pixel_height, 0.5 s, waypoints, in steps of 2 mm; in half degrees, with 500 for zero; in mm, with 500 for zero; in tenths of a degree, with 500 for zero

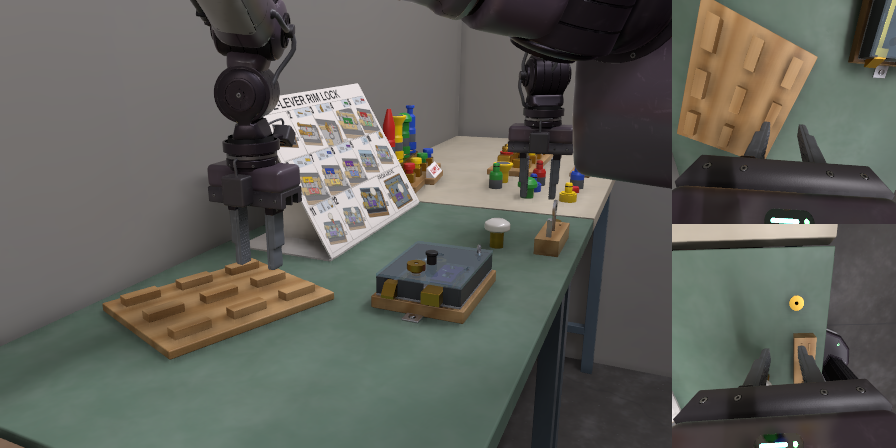R 365 274 1129, 0 100 0, 91 0 -41, 39. L -106 265 771, 1 100 0, 88 -1 -48, 39. Base. Camera 1208, -1 28 96, 100 2 0

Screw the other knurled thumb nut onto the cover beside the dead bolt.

R556205446501502500500 L258255472500500501500 B500501499
